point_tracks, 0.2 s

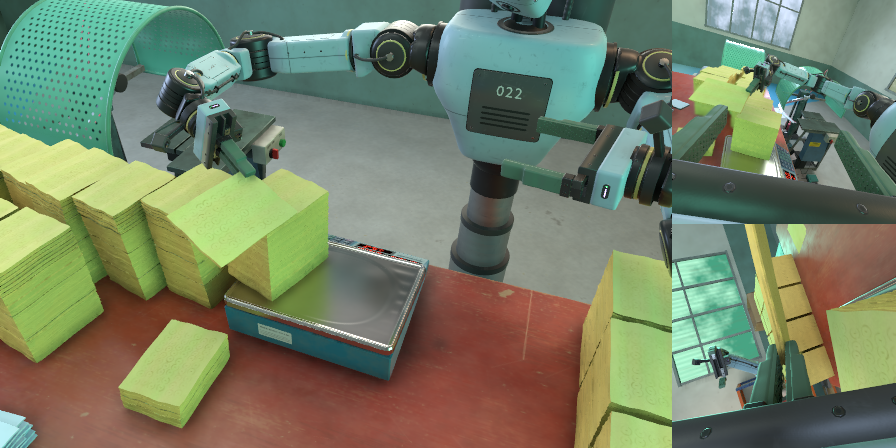R -149 -85 935, 62 71 -35, -26 60 76, 6. L 247 -98 719, -81 -30 50, 58 -54 61, 110. Camera 860, 0 -79 -61
0: (206.1, 125.0, 0.977)
1: (246.2, 166.5, 0.926)
2: (244.1, 177.0, 0.945)
10: (630.6, 169.4, 0.659)
11: (547.3, 123.4, 0.759)
12: (509.3, 170.4, 0.679)

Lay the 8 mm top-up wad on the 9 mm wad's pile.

0: (199.7, 127.9, 0.963)
1: (239.6, 172.0, 0.915)
2: (237.9, 180.1, 0.930)
10: (630.5, 169.5, 0.659)
11: (547.2, 123.5, 0.759)
12: (509.2, 170.4, 0.680)
